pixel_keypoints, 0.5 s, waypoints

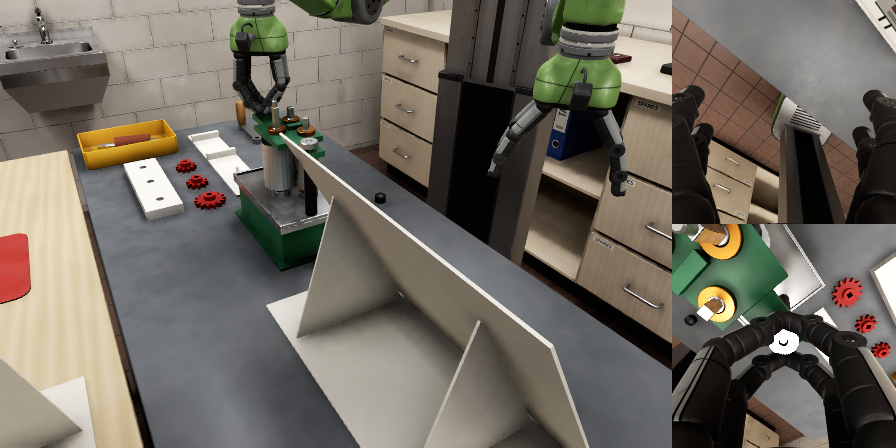R -127 -210 888, 0 85 52, -99 -7 12, 0, tips 20 -3 146, 18 4 146, -18 3 146, -18 -2 146. L 286 -69 658, 1 85 52, -93 -19 32, 126, tips 18 74 147, 18 -74 147, -18 -74 147, -18 74 147. Base. Camera 1345, -1 -85 -52

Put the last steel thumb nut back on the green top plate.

R422217501436319516418327486t499485500i500514500m500515501r500484501 L739283500 B500500500
